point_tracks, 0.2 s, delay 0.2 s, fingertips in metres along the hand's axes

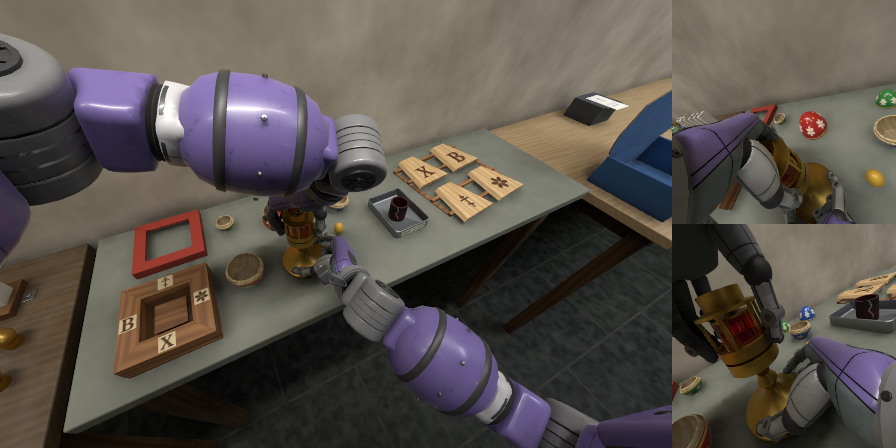R -58 71 553, -74 16 65, 38 -70 60, 49, tips 23 4 124, 18 90 125, 7 45 63, -10 43 56. L -66 4 484, 0 66 75, 91 31 -27, 54, tips 16 -13 125, 21 -81 126, 4 -83 125, -12 -76 122. Base. Head -10 49. Camera 1295, 0 -66 -75
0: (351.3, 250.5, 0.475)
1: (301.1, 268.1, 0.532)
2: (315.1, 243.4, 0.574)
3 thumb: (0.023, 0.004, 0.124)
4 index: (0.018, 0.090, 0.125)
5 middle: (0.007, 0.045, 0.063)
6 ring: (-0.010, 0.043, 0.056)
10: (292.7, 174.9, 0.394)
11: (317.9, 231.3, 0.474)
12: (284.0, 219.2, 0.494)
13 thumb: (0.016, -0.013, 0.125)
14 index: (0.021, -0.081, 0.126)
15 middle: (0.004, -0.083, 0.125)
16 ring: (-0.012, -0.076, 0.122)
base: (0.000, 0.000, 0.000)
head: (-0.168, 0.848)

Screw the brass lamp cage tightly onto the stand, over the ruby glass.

0: (350.3, 253.1, 0.483)
1: (303.0, 268.3, 0.545)
2: (313.9, 249.2, 0.578)
3 thumb: (0.015, 0.017, 0.124)
4 index: (0.016, 0.076, 0.125)
10: (293.6, 175.4, 0.394)
11: (305.3, 236.2, 0.467)
12: (297.3, 215.8, 0.501)
13 thumb: (0.017, -0.049, 0.116)
14 index: (0.020, -0.060, 0.122)
15 middle: (0.004, -0.071, 0.123)
16 ring: (-0.012, -0.077, 0.122)
